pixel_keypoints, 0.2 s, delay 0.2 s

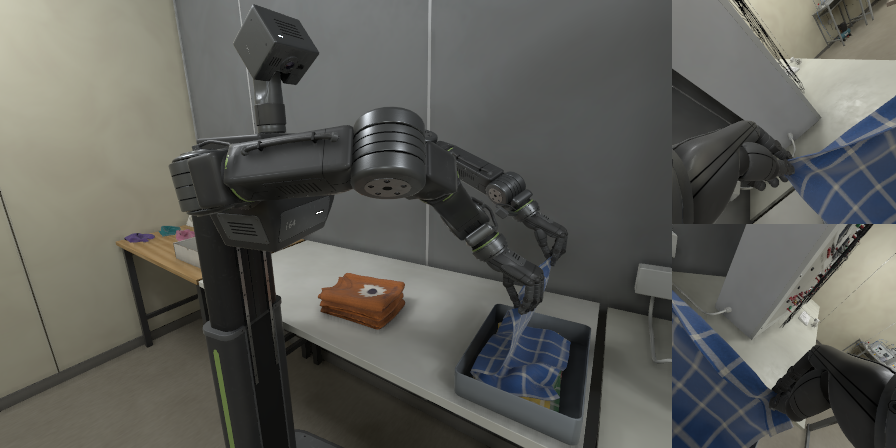R 362 155 617, 16 96 24, 78 2 -63, 0, tips 13 28 105, 18 40 105, 4 41 107, -10 38 102, -23 40 91. L 518 87 778, 13 97 19, -76 -3 65, 0, tips 14 -41 104, 20 -45 107, 3 -37 105, -11 -39 102, -23 -40 92. Base. Camera 547, -6 -97 -25

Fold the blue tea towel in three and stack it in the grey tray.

R695537482t503531485i498485492m500488493r500500500l500500500 L720484487715556488724558487t503472484i496521490m501508495r500500500l500500500 B500500500
